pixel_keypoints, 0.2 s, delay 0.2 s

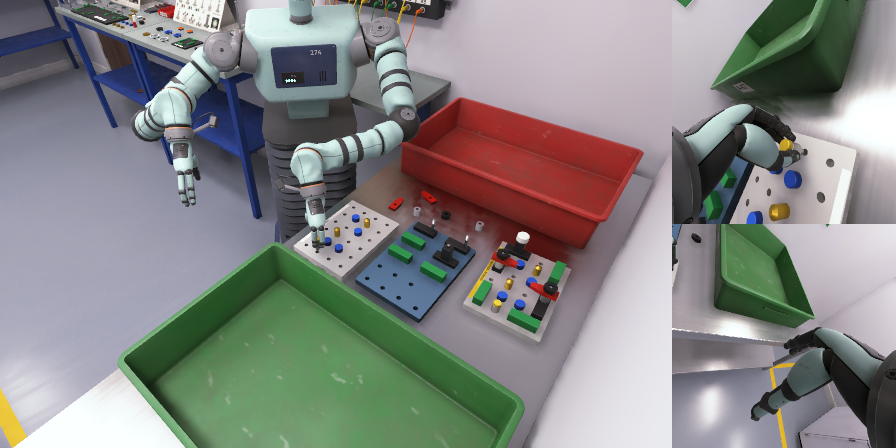R -345 -86 989, 3 74 67, 8 67 -74, 81, tips 13 -10 103, 18 89 104, 3 90 105. L -49 43 1039, 3 74 67, -28 -64 72, 11, tips 13 -27 104, 21 -50 105, 5 -51 105. Base. Camera 783, -3 -74 -67

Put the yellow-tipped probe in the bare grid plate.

R344382500t500500500 L477474507478523502480531510t500491497i499503499m500505498 B500500500
